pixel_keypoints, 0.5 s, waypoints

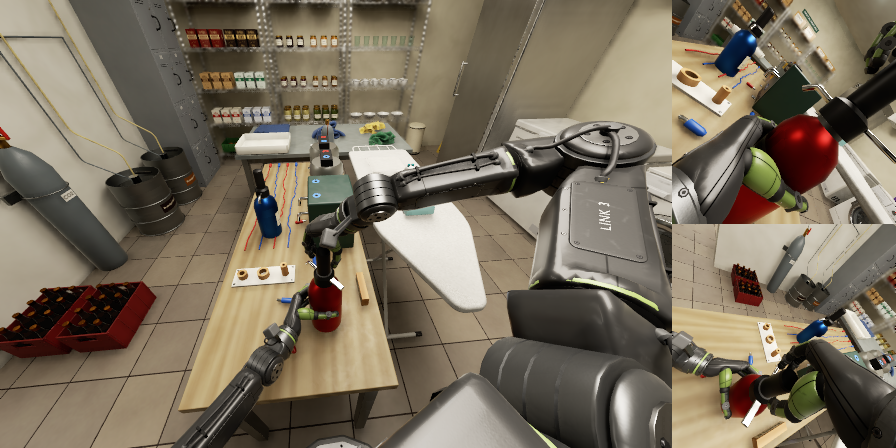R -30 78 530, 0 78 63, -81 -37 46, 45, tips 16 17 125, 24 77 126, 6 77 126, -10 41 66, -21 39 60. L -28 211 650, 90 -20 38, 42 58 -69, 94, tips 15 11 123, 21 -100 126, 4 -95 126, -13 -95 123, -28 -95 107. Base. Head -29 39. Camera 691, 0 -77 -63

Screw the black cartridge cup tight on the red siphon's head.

R484486500501545533470547469t500500500i500500500m500500500r500500500l500500500 L449629502497629511483589494t497469504i500510502m500517498r500503500l500502501 B500500500
